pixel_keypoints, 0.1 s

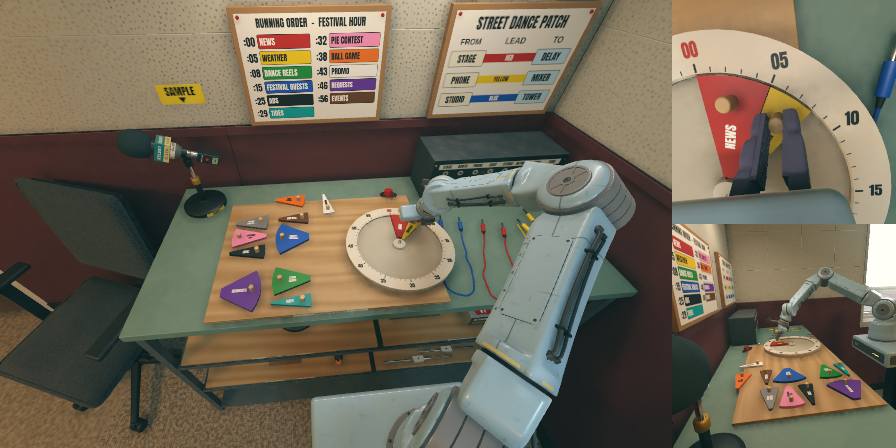R 268 -16 930, -6 33 94, 99 -9 9, 12. Camera 702, 0 -71 -71

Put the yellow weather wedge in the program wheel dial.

R593471503576493503582492502
